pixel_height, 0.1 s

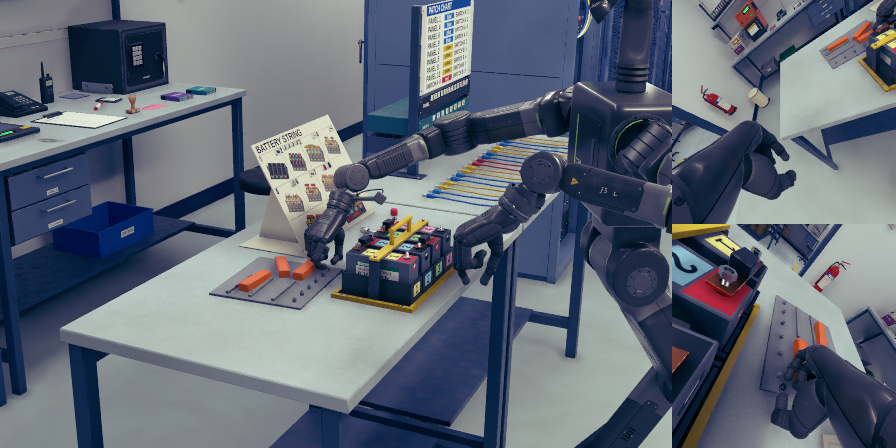R -16 788 2056, 0 100 0, -64 0 -77, 10, tips 17 29 106, 18 65 108, 6 44 75, -10 40 66, -21 39 60. L 242 591 1499, 0 100 0, 99 0 -12, 6, tips 16 -32 124, 16 -62 126, 6 -43 74, -10 -40 66, -22 -39 59. Base. Camera 792, 0 31 95, 100 0 0

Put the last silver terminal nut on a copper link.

R327268003500500500493t500505500i500495500m500500500r500500500l501500499 L474277201500500500501t500500500i500500500m500500500l500500499 B500500500
